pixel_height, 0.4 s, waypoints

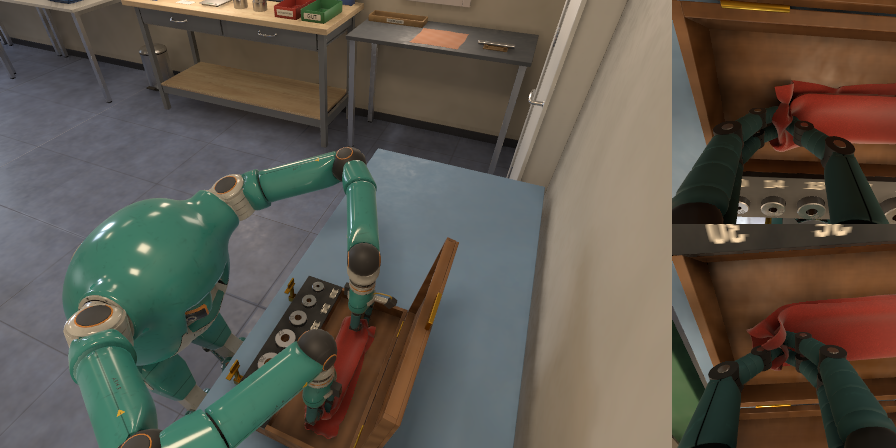R -33 885 392, 1 100 1, 41 -1 91, 0, tips 0 -11 145, 12 2 146, -12 2 147. L 60 886 606, 0 100 0, -40 0 -92, 1, tips 0 8 146, 12 -9 147, -12 -11 146. Base. Camera 931, 0 67 74, 100 0 0

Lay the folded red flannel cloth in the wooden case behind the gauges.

R319409034t500524487i500481490m500480489 L358324033500500500499t500467478i500527485m500525487 B500500500
